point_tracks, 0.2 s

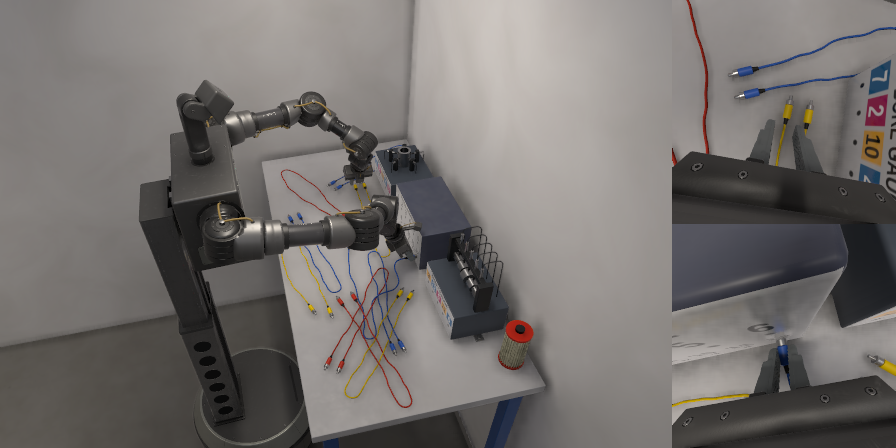R 266 113 1886, 49 58 65, 21 65 -73, 13. L 82 -176 2192, -5 36 93, 98 -17 12, 26. Base. Camera 1413, -4 -74 -67
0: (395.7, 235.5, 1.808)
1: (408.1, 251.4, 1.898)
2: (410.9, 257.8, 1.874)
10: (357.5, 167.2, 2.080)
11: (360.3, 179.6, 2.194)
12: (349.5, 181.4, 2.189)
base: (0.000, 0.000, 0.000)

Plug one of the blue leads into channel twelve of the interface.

0: (399.5, 235.6, 1.812)
1: (413.3, 252.0, 1.897)
2: (415.1, 256.0, 1.882)
10: (359.2, 167.7, 2.084)
11: (361.7, 180.1, 2.198)
12: (350.9, 181.9, 2.193)
